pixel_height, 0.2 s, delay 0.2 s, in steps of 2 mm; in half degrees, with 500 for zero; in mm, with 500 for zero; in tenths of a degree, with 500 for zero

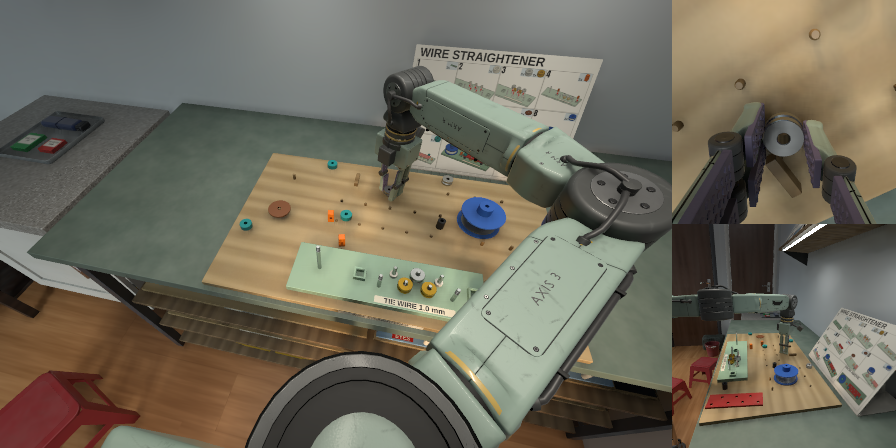R 133 514 536, 0 100 0, -70 0 71, 26. Base. Camera 1316, 0 77 63, 100 0 0

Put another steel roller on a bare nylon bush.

R393188425500461500496 B500500500
